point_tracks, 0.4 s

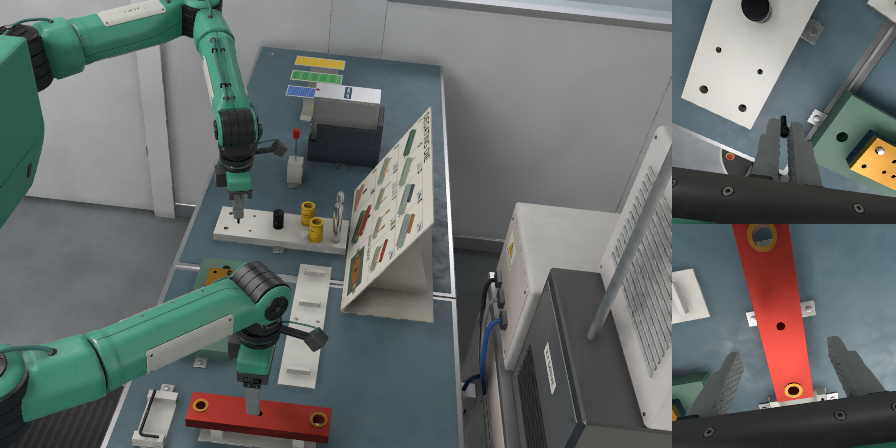R -125 260 1145, -8 78 62, -9 62 -78, 78. L -210 -29 1523, -7 76 64, 22 64 -73, 8. Base. Camera 1070, 7 -77 -63
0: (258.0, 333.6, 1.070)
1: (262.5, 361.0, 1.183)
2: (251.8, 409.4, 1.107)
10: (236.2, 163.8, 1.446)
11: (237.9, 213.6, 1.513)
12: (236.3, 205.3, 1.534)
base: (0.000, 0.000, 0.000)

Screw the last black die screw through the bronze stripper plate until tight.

0: (257.9, 333.8, 1.070)
1: (262.4, 361.2, 1.183)
2: (251.7, 409.6, 1.107)
10: (218.6, 184.7, 1.371)
11: (222.3, 234.7, 1.441)
12: (219.2, 228.6, 1.455)
